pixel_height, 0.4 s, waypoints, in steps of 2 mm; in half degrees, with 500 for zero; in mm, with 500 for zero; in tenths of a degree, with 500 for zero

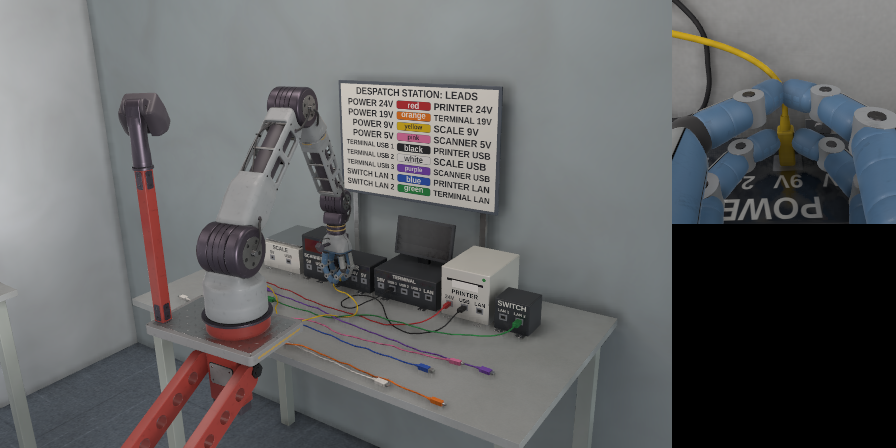R -29 812 1931, -2 100 -3, -78 0 63, 0, tips 19 -6 146, 18 6 146, -18 13 146, -18 -10 146. Base. Camera 1661, -1 31 95, 100 4 0

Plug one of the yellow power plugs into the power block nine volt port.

R337277424500500500517t500489501i500511502m500505501r500493501 B500500500
